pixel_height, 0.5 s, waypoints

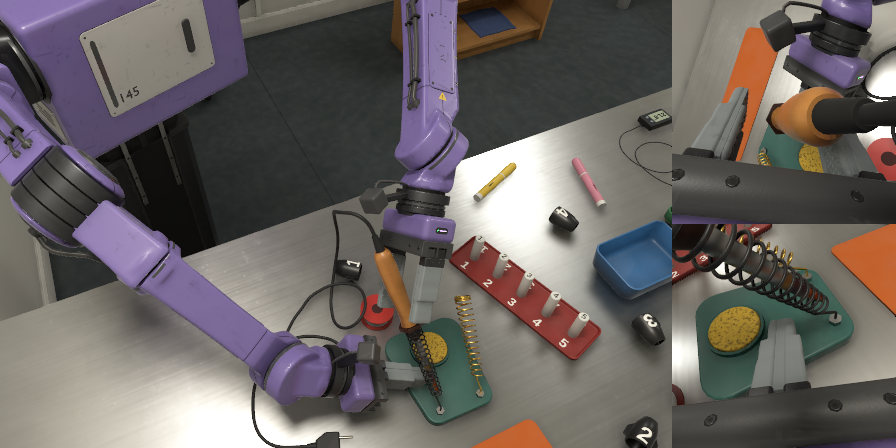R 114 790 343, 89 44 12, 14 -1 -99, 0. L 85 652 382, -16 67 -72, -49 58 65, 61. Base. Camera 822, -1 78 62, 100 1 0

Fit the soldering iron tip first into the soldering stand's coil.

R412377033501499502500 L414253216500501500507 B500500500
